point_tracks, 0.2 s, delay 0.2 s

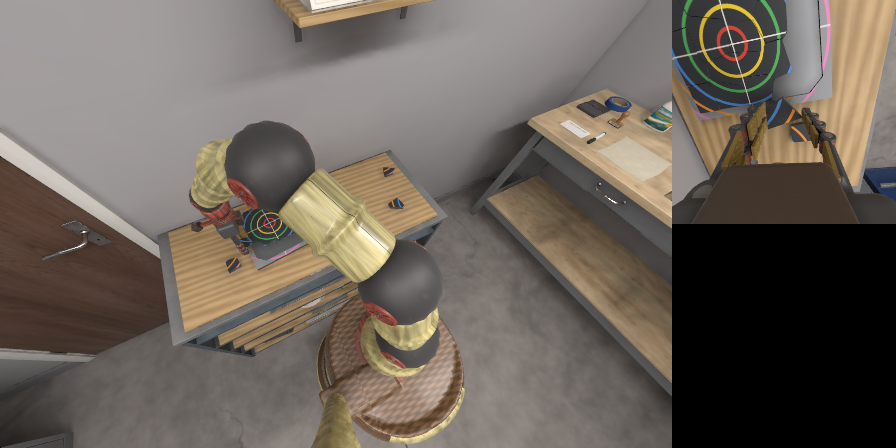R -334 68 877, 0 51 86, 40 79 -47, 57. Base. Camera 870, 0 -51 -86
0: (229.0, 225.0, 0.774)
1: (239.3, 233.2, 0.895)
2: (244.0, 251.0, 0.859)
base: (0.000, 0.000, 0.000)

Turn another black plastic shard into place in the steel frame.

0: (241.8, 226.2, 0.783)
1: (252.3, 234.4, 0.904)
2: (253.5, 251.7, 0.868)
